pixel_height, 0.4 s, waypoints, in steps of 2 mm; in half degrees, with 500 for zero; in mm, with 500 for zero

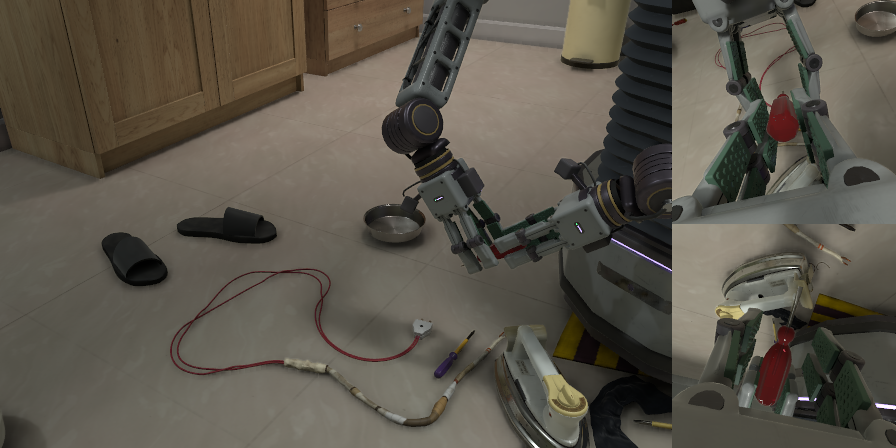R 228 524 841, 51 80 -30, 52 -1 86, 54. L 267 500 816, -66 64 40, 51 0 86, 26. Camera 756, -1 49 87, 100 2 0

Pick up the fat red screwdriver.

R469230130500496504500 L515244128500500500474
